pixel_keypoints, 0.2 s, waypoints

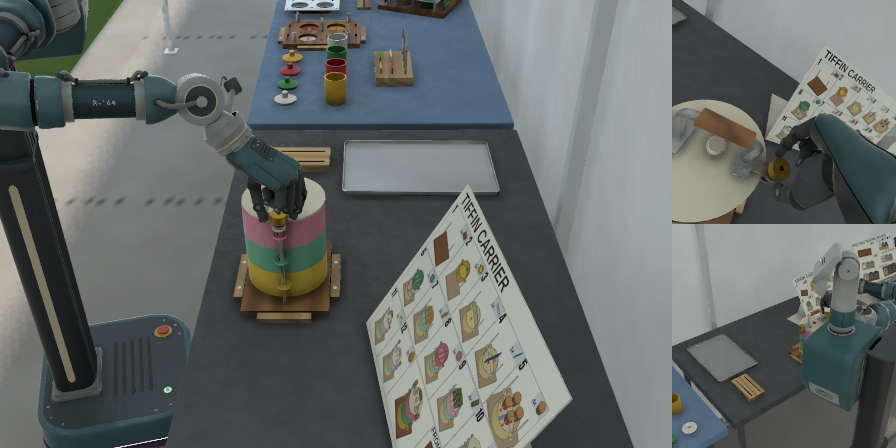R -89 -17 1183, 1 82 58, 98 10 -15, 17, tips 7 24 125, 22 68 126, 6 45 69, -10 42 61, -21 41 56. Base. Camera 867, -1 -82 -58

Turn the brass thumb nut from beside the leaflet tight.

R438382500435480499451483501t490509500i509492500m500500500r500500500l500500499 B500500500
